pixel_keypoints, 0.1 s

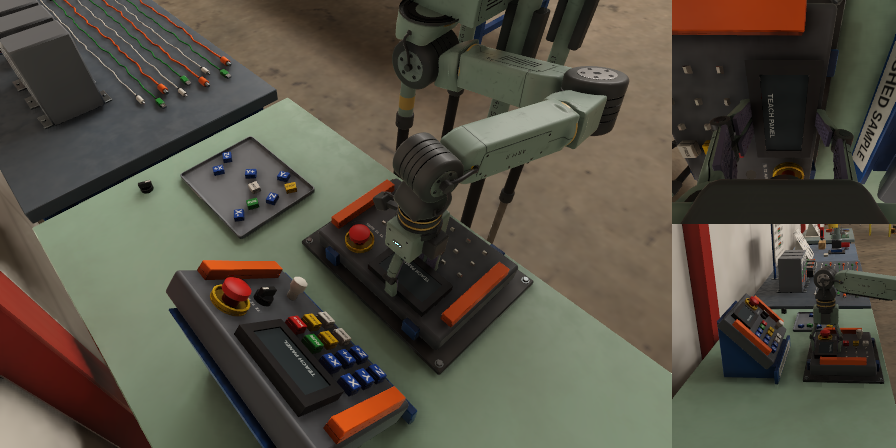R 126 84 764, 3 64 77, -76 52 -40, 75. Base. Camera 716, -3 -63 -77

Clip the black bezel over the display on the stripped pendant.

R578507501591547503550599498 B500500500
